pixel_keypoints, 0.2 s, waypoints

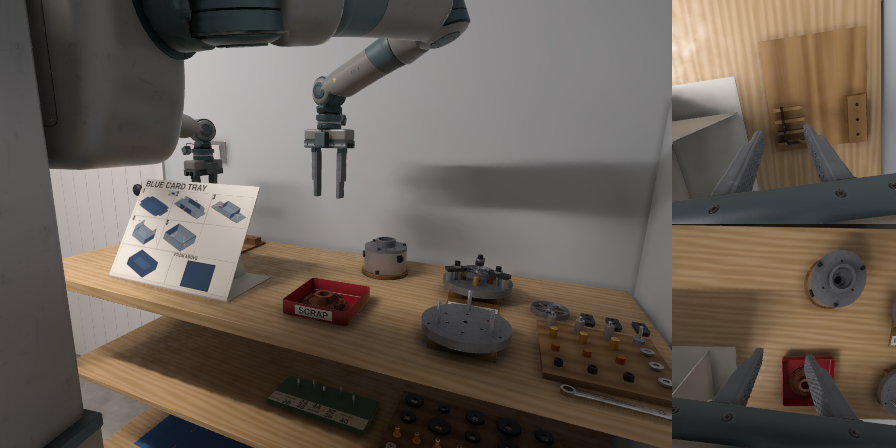R -20 -84 1040, -1 98 21, 85 12 -51, 60. L -431 -46 1287, -1 98 22, 41 -19 89, 58. Base. Camera 390, 1 -98 -21

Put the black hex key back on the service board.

R492384499 L368387492380440495361444487 B500500500
